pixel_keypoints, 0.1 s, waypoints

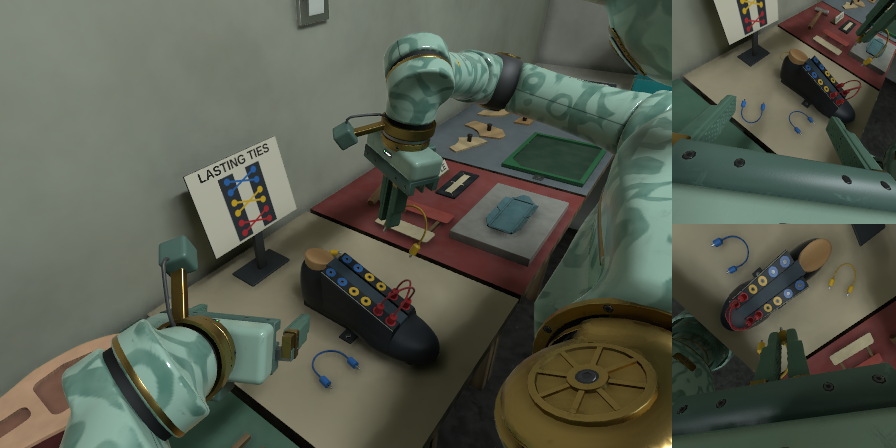R 79 -13 653, -9 79 61, -47 -57 68, 9. L -96 107 494, 15 -1 99, 99 6 -15, 110. Base. Camera 549, -3 -83 -55

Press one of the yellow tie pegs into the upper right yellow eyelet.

R537383451545493476541479469 L366688500470650500359633500 B500500500
